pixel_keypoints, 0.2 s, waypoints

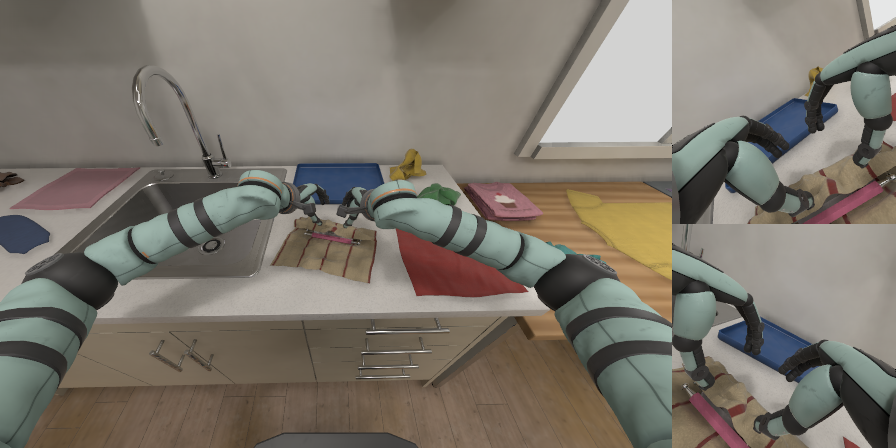R 27 -26 568, -37 50 78, 4 -83 55, 53, tips 12 7 105, 18 72 105, 3 72 106. L -35 -32 571, 41 56 72, -19 82 -53, 53, tips 12 -7 104, 18 -73 105, 3 -72 105. Base. Head 0 35. Camera 1362, 0 -73 -68

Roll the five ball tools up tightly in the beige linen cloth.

R530439520507505502509469517t500497500i500504500m500504500 L462429529480500508490466520t501502500i500498500m500498500 B500500500
